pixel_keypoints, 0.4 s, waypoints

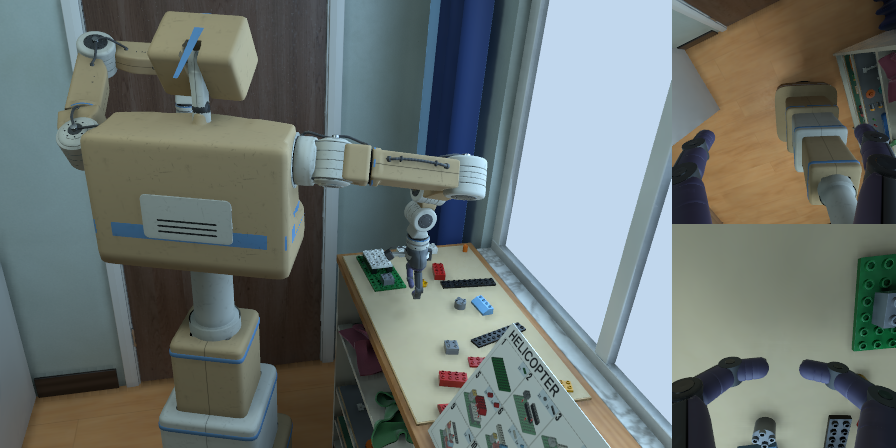R 209 186 1679, -2 88 47, -11 -47 88, 25, tips 0 -21 130, 0 21 131. L -410 -170 1752, -3 89 46, 99 9 -10, 126, tips 0 75 146, 0 -74 147. Base. Camera 1857, 3 -88 -46

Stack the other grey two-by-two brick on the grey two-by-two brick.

R611594416607661417603645420t500500500i500500500 L353349500381413500331407500 B500500500
